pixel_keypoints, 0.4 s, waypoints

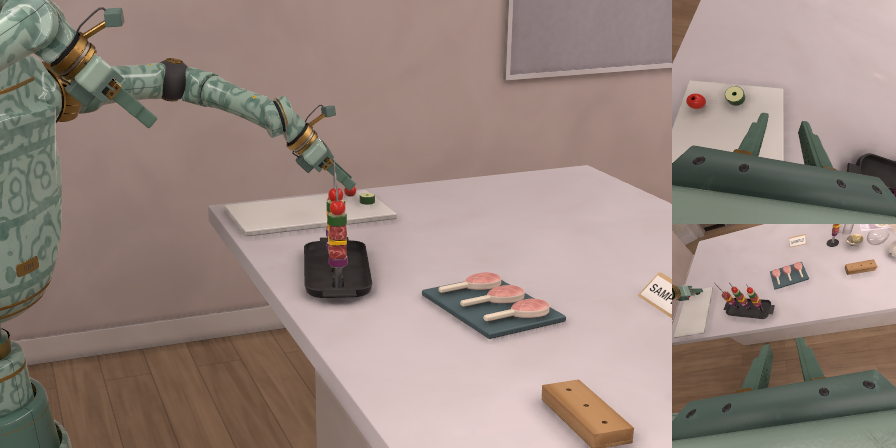R -290 -164 1589, 66 58 48, 38 28 -88, 34. L 24 -96 2300, 70 63 33, 16 31 -94, 43. Base. Camera 734, -1 -95 -32

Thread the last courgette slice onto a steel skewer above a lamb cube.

R247260500 L493385547533441548527430547
